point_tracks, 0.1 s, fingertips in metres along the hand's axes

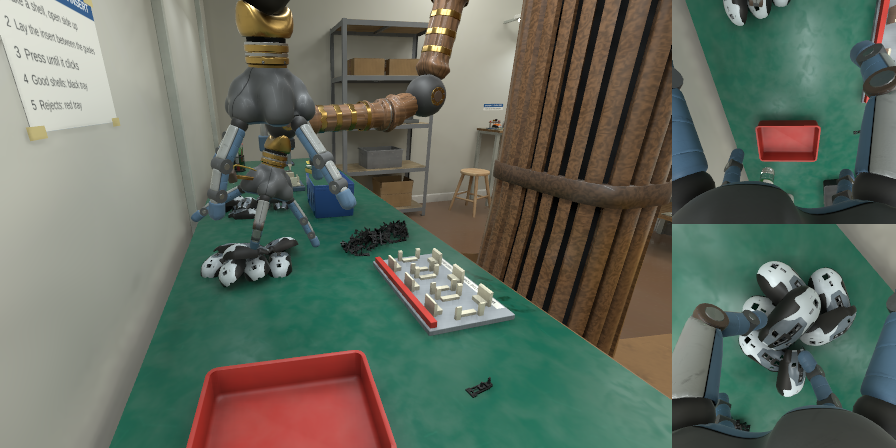R -195 32 812, -26 94 21, -14 -25 96, 66, tips 0 -42 179, 146 0 157, 0 43 179, -146 0 158. L -101 -60 542, -3 89 46, 60 -35 72, 195, tips 0 110 179, 146 0 157, 0 -110 179, -146 0 157. Camera 401, -1 -94 -35
0: (266.3, 189.0, 0.787)
1: (254.1, 241.2, 0.771)
2: (257.1, 231.2, 0.853)
3 thumb: (0.000, -0.042, 0.179)
4 index: (0.146, 0.000, 0.157)
5 middle: (0.000, 0.043, 0.179)
6 ring: (-0.146, 0.000, 0.158)
10: (269.3, 110.3, 0.487)
11: (315.9, 170.9, 0.619)
12: (217.6, 207.2, 0.465)
13 thumb: (0.000, 0.110, 0.179)
14 index: (0.146, 0.000, 0.157)
15 middle: (0.000, -0.110, 0.179)
16 ring: (-0.146, 0.000, 0.157)

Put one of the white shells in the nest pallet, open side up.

0: (263.4, 194.5, 0.786)
1: (254.6, 247.6, 0.773)
2: (257.8, 236.1, 0.856)
3 thumb: (0.000, -0.043, 0.179)
4 index: (0.146, 0.000, 0.158)
5 middle: (0.000, 0.044, 0.179)
6 ring: (-0.146, 0.000, 0.157)
10: (269.5, 110.2, 0.487)
11: (316.0, 170.9, 0.619)
12: (217.7, 207.0, 0.465)
